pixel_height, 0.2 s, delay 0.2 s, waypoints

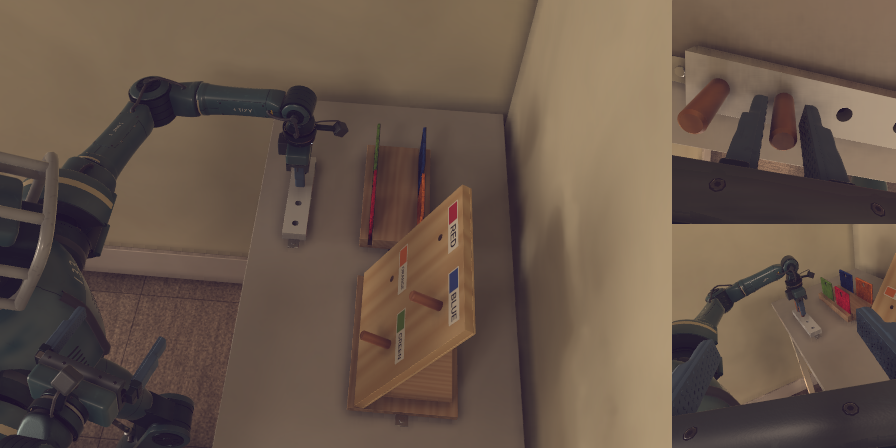R -271 933 542, 34 14 93, 94 5 -35, 110. L -46 1292 1146, 1 100 1, -9 1 -100, 27. Base. Camera 1342, 2 79 62, 100 -2 0

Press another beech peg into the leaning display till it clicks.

R117332409 L300174051499500501473 B500500500
